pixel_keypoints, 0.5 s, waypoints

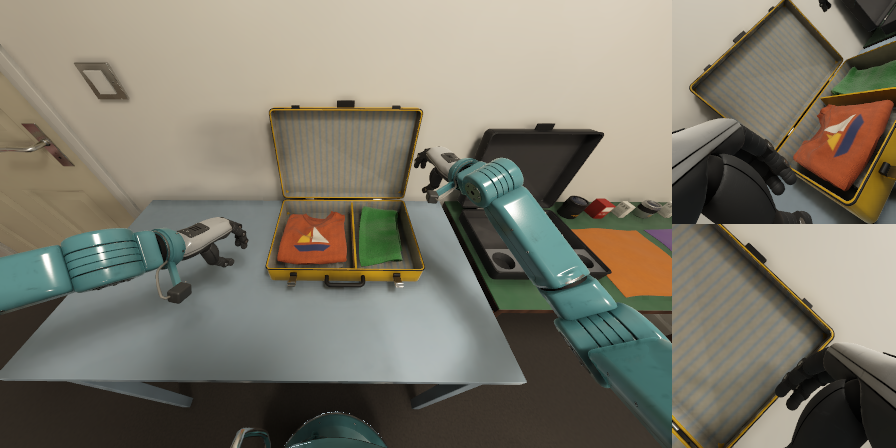R 235 -129 607, -7 22 97, -11 -97 21, 56, tips 14 10 124, 23 83 126, 4 80 125. L -225 63 499, 10 50 86, -39 82 -43, 28, tips 15 -25 124, 21 -68 125, 4 -69 125. Base. Head 1 46. Camera 579, 0 -70 -72

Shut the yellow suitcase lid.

R604341427581401450577365439t500500500i498499500m500502500 L366500500394553503404529497t500500500i500500500 B500500500 E500501
